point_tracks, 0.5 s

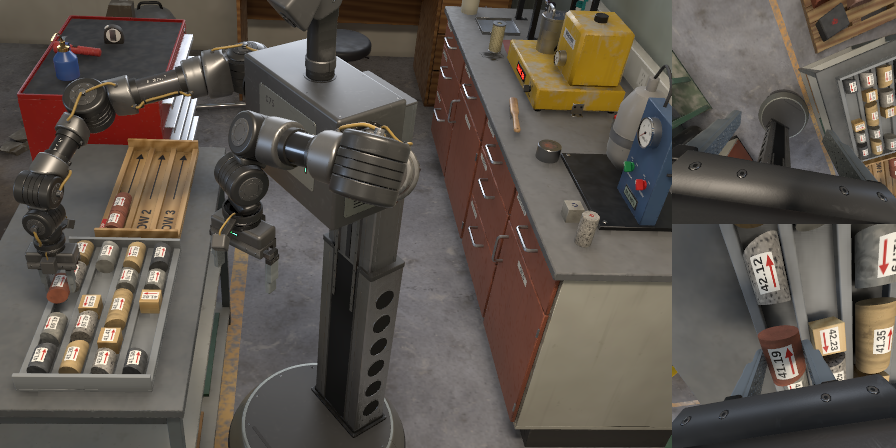R -670 152 1757, -6 79 60, 100 3 6, 47. L -168 89 1328, -5 79 61, -83 -37 41, 110. Base. Camera 2128, 5 -79 -61
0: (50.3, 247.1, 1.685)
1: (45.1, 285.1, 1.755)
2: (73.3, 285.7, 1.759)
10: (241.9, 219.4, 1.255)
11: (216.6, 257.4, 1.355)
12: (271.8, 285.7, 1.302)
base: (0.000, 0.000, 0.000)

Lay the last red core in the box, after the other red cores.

0: (64.8, 204.6, 1.744)
1: (63.1, 242.9, 1.816)
2: (83.1, 243.3, 1.818)
10: (242.2, 219.3, 1.255)
11: (216.9, 257.3, 1.355)
12: (272.1, 285.6, 1.302)
